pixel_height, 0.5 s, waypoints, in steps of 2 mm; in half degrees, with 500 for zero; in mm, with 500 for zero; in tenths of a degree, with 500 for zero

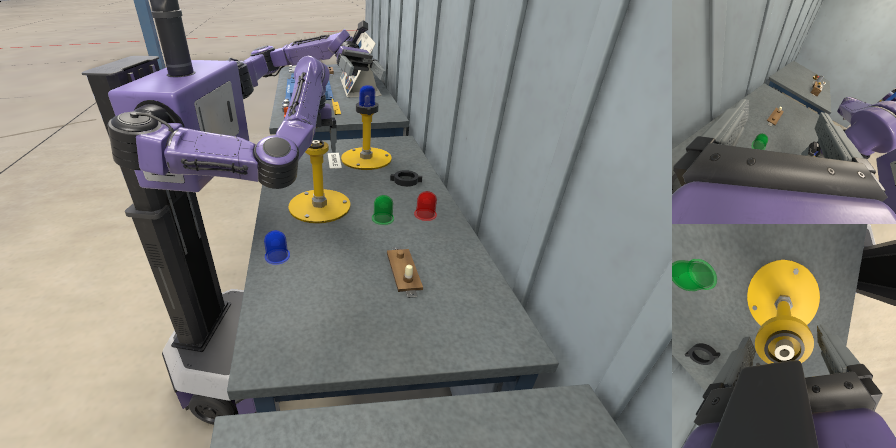R -71 457 1083, 0 100 0, -99 0 -11, 90. L 80 270 1188, 32 20 -93, -91 -22 -36, 94. Base. Camera 1418, -2 56 83, 100 3 0

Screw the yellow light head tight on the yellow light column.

R315147480500500500472 L365071574 B500500500
